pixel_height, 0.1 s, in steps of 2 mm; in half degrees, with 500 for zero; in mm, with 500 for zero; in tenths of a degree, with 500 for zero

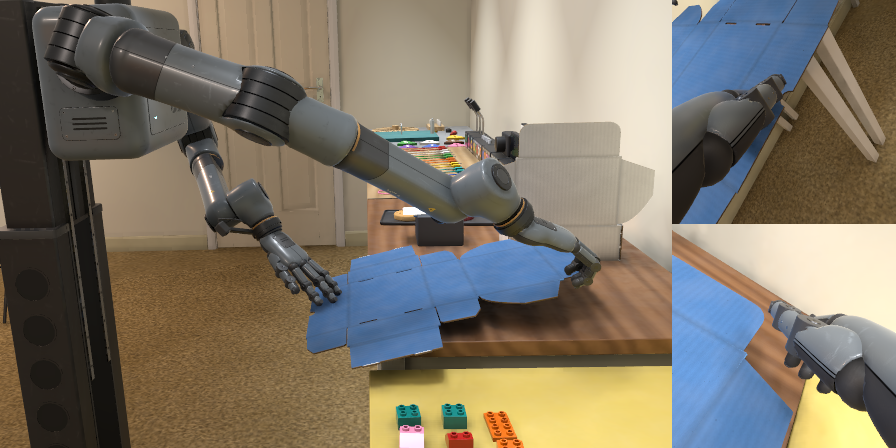R 339 385 1071, 10 98 18, 99 -11 0, 0, tips 67 95 79, 27 81 105, 6 85 111, -16 79 106. L -115 489 1316, 0 100 1, -81 0 59, 26, tips 58 -103 74, 33 -139 101, 6 -152 102, -22 -144 97. Base. Camera 1247, -1 25 97, 100 4 0

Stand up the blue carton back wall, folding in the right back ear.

R552302413500500500500t500499499i500500501m500500500r500500500 L287298379500500501499i501497496m500501501r500500500 B500500500
